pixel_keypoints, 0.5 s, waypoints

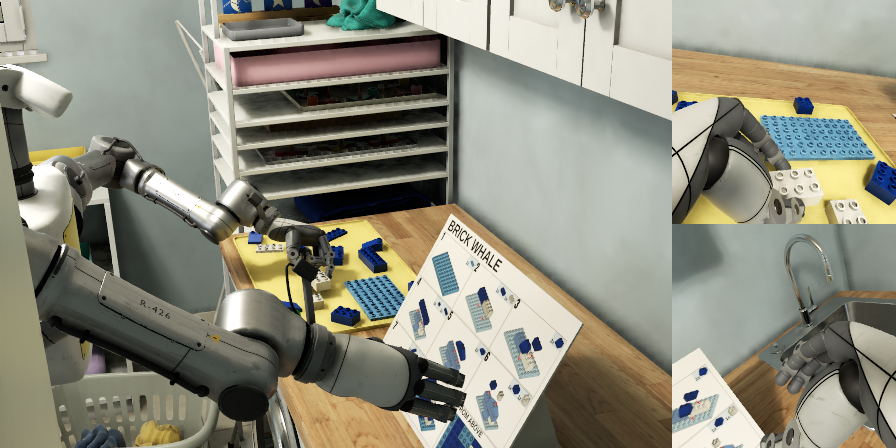R 110 182 1040, 55 29 78, 76 20 -61, 49, tips 13 18 134, 25 83 135, 7 84 136, -11 84 131. L -37 105 1811, 30 88 -36, -92 17 -35, 14, tips 15 -28 134, 17 -70 135, 7 -47 71, -11 -44 63. Base. Camera 796, -4 -93 -36

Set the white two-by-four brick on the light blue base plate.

R540704500570716499615742501t500500500i500500500m500500499r500501500 L512501468522583467531580464t501483495i502516495m500499497r500497497
